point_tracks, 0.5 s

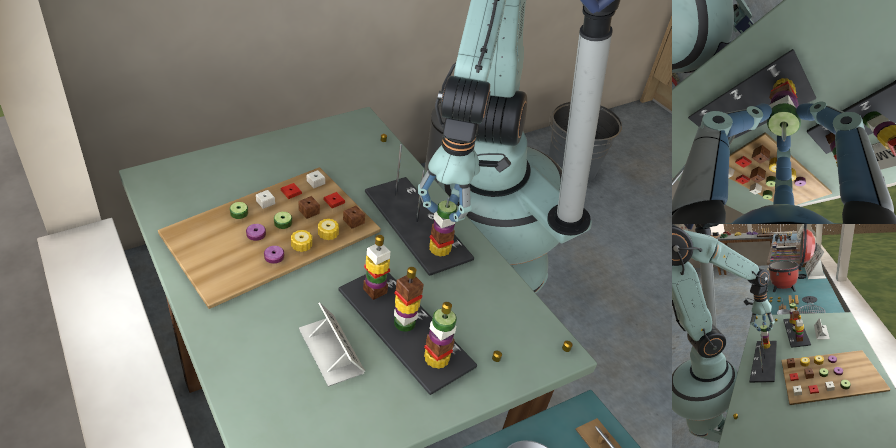R 221 -34 1388, -1 72 69, -57 56 -60, 34, tips 0 -25 146, 21 13 146, -22 12 146. Base. Camera 1054, 2 -73 -69
0: (454.6, 158.3, 1.305)
1: (453.0, 198.7, 1.404)
2: (440.1, 213.6, 1.372)
3: (0.000, -0.025, 0.146)
4: (0.021, 0.013, 0.146)
5: (-0.022, 0.012, 0.146)
base: (0.000, 0.000, 0.000)

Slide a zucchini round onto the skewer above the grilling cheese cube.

0: (437.9, 150.8, 1.291)
1: (442.2, 186.1, 1.404)
2: (418.9, 213.3, 1.345)
3: (0.000, -0.047, 0.146)
4: (0.040, 0.023, 0.146)
5: (-0.040, 0.023, 0.146)
